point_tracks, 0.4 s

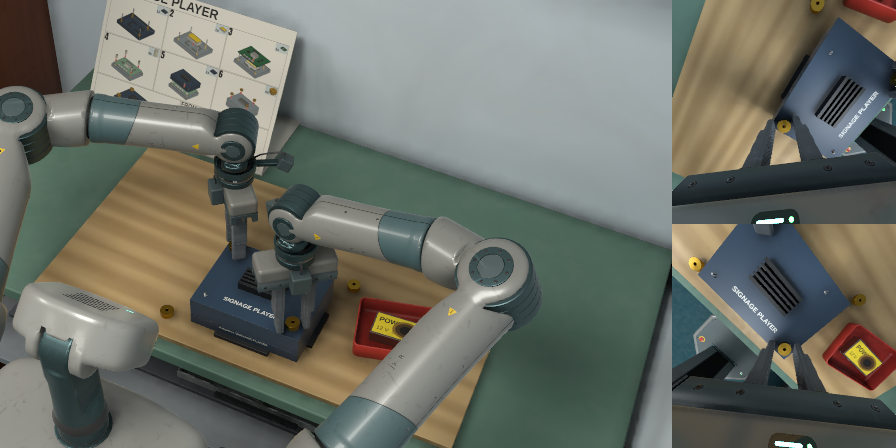R -74 164 1669, -6 69 72, 96 -16 24, 34. L -180 35 1784, -7 69 72, 30 70 -64, 34. Base. Camera 2214, 7 -69 -72
0: (293.6, 273.5, 1.582)
1: (275.5, 323.3, 1.662)
2: (306.7, 317.5, 1.675)
10: (234.7, 195.4, 1.697)
11: (238.6, 253.6, 1.767)
12: (231.7, 232.1, 1.801)
base: (0.000, 0.000, 0.000)

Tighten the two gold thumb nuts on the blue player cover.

0: (293.6, 274.1, 1.583)
1: (287.7, 333.3, 1.650)
2: (294.5, 308.4, 1.688)
10: (234.8, 195.4, 1.697)
11: (249.7, 245.3, 1.782)
12: (220.4, 240.4, 1.785)
